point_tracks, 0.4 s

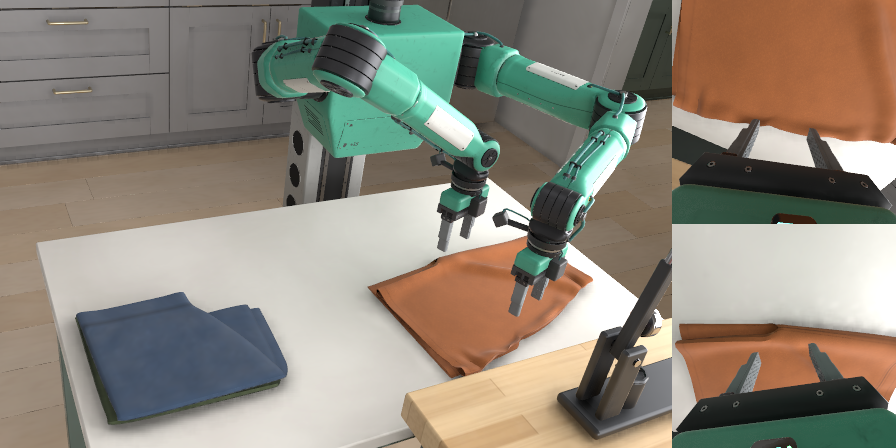R 248 30 1540, -11 85 52, 68 -31 66, 71. L 360 145 1390, -12 84 53, 69 -31 65, 70. Base. Camera 885, 12 -84 -53
0: (465.3, 187.5, 1.478)
1: (440.6, 244.6, 1.510)
2: (465.7, 230.6, 1.570)
10: (542.7, 247.2, 1.326)
11: (537.8, 290.7, 1.419)
12: (512.9, 308.7, 1.360)
base: (0.000, 0.000, 0.000)

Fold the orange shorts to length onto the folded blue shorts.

0: (468.6, 197.6, 1.480)
1: (439.7, 251.3, 1.521)
2: (473.4, 242.8, 1.565)
10: (536.9, 253.5, 1.339)
11: (537.4, 299.7, 1.424)
12: (502.6, 310.7, 1.381)
